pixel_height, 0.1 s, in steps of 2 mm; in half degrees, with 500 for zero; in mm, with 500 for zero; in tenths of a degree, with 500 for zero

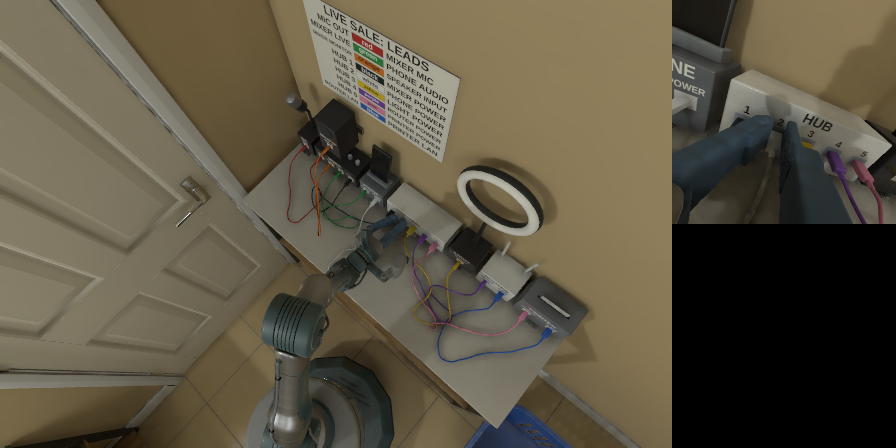R 43 1144 452, 71 17 68, 70 -12 -70, 15. Base. Camera 2046, -13 92 37, 99 14 0

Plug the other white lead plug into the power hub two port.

R402220452499501501485
